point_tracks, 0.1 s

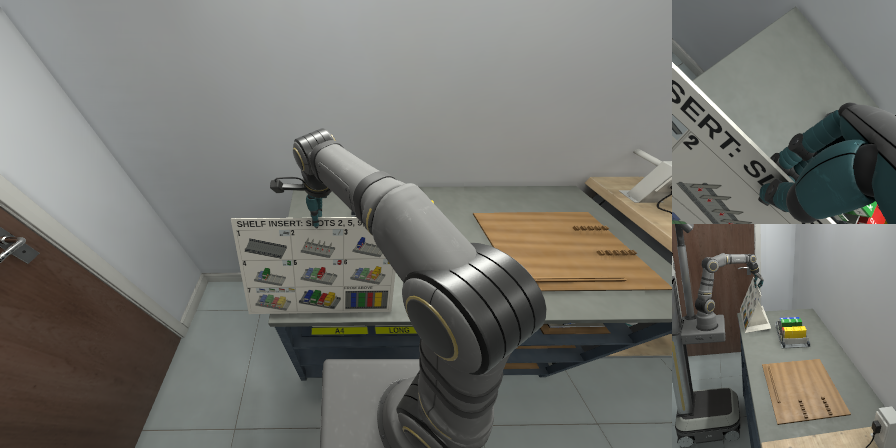R -49 -3 580, 0 89 45, -1 -45 89, 0, tips 12 34 104, 19 43 106, 5 44 105. Base. Head 0 46. Camera 682, 0 -70 -72
0: (313.3, 174.0, 0.527)
1: (315.0, 223.5, 0.572)
2: (315.5, 219.9, 0.589)
3: (0.012, 0.034, 0.104)
4: (0.019, 0.043, 0.106)
5: (0.005, 0.044, 0.105)
base: (0.000, 0.000, 0.000)
head: (0.000, 0.801)

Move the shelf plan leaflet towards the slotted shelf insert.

0: (312.0, 178.6, 0.488)
1: (314.4, 228.9, 0.544)
2: (314.9, 224.2, 0.561)
3: (0.017, 0.064, 0.087)
4: (0.015, 0.027, 0.097)
5: (0.004, 0.029, 0.096)
